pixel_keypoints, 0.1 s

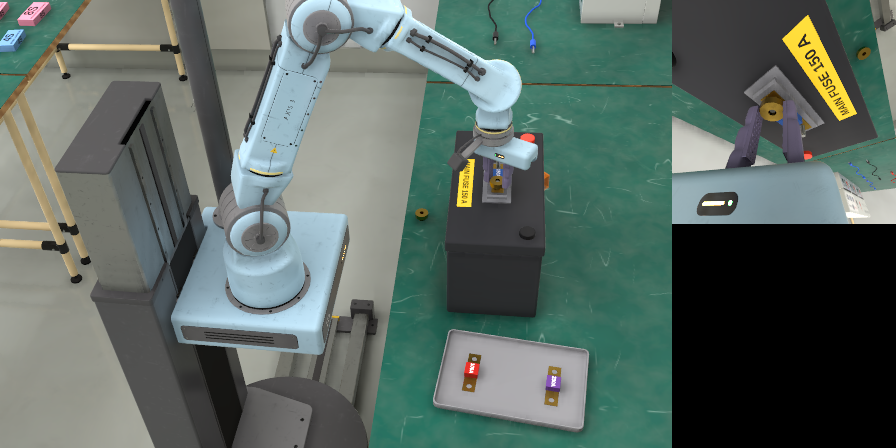R 283 -88 1536, 9 74 67, -81 -34 48, 25. Base. Camera 1222, -9 -74 -67

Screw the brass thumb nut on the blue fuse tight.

R659344501659429504652420499 B500500500
